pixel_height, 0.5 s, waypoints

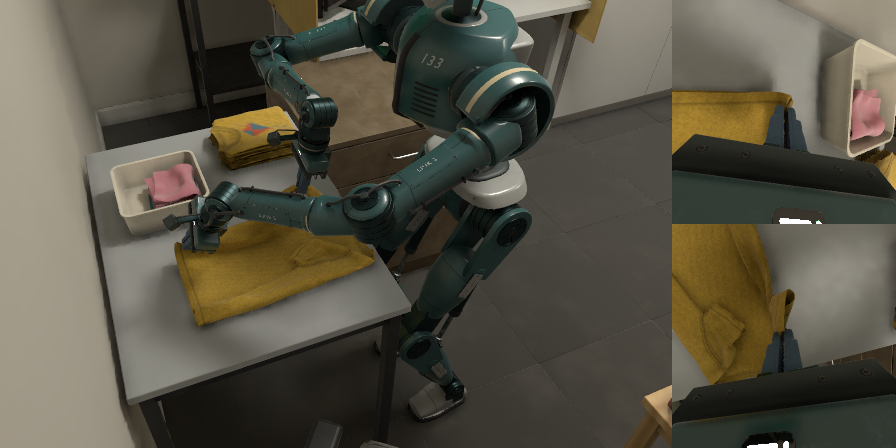R -81 877 1071, -22 97 4, -36 -12 93, 3. L -326 926 939, -53 81 27, -16 -40 90, 4. Base. Camera 988, 0 68 73, 100 0 0

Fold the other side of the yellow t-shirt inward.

R309198113504501505501 L189249064516508505498
